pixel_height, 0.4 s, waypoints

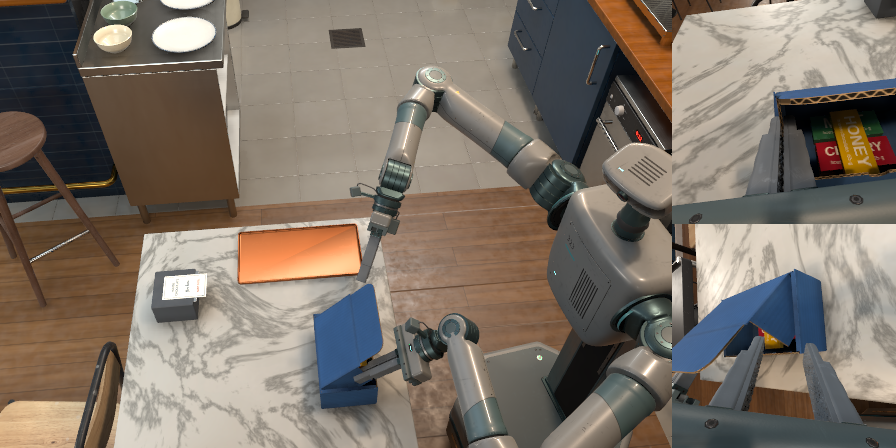R 58 1264 935, -31 72 -62, 13 68 72, 44. L 45 1312 683, -80 59 -8, -12 -2 99, 2. Base. Camera 1439, -1 75 66, 100 1 0

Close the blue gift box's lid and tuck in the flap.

R363273190457497461500 L359375127500500500498 B500500500
